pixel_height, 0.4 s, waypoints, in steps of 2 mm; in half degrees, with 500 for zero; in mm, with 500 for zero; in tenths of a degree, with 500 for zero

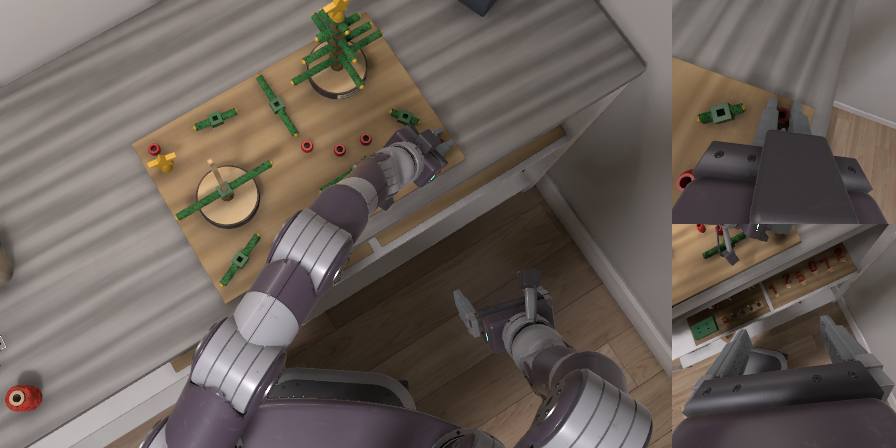R 248 1193 168, -17 80 57, 96 0 29, 94. L 193 1314 453, 55 68 49, 67 -1 -74, 20. Base. Camera 2163, 1 97 22, 100 -1 0

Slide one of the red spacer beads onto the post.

R491291485500500500500 L381144472501498500481 B500500500
